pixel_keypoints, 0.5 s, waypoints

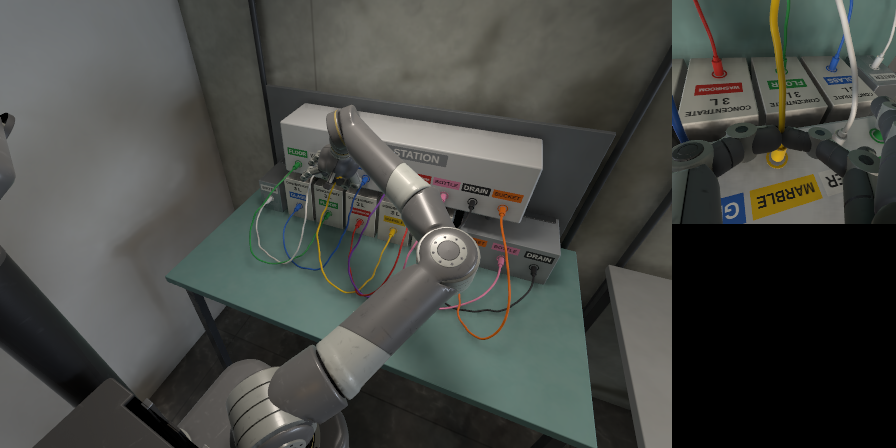R -2 -132 1069, -9 34 93, -91 -41 6, 0, tips 0 -14 159, 30 95 176, 0 6 161, -30 95 177. Base. Camera 1648, -2 -76 -65

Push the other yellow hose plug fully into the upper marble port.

R505404511503435510498431510t500522485i500500500m500467473r500500500 B500500500
